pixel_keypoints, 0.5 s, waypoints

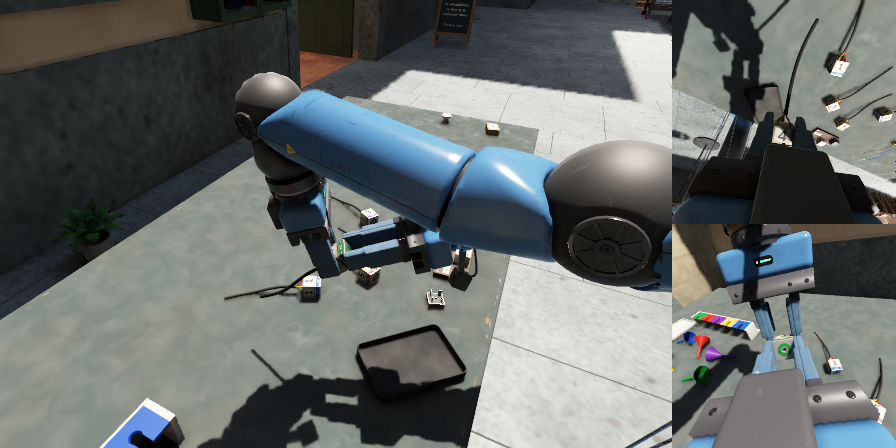R 24 36 545, -96 24 16, -2 -61 79, 28. L -10 49 554, 26 75 60, 0 -62 78, 30. Camera 550, 1 -81 -58

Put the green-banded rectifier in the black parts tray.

R609512478521554497520526479 L464448499490540489489565508
